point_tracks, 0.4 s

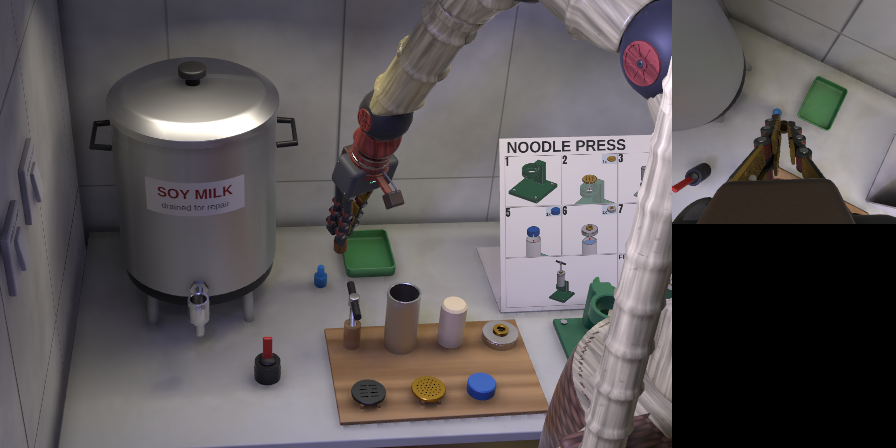R 12 7 1839, -22 62 75, 81 -30 50, 10. Camera 1199, 4 -82 -57
0: (359.4, 181.0, 1.749)
1: (335.2, 229.7, 1.831)
2: (349.4, 224.4, 1.846)

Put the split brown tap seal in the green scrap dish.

0: (385.2, 178.4, 1.827)
1: (364.6, 223.1, 1.915)
2: (374.4, 220.3, 1.923)
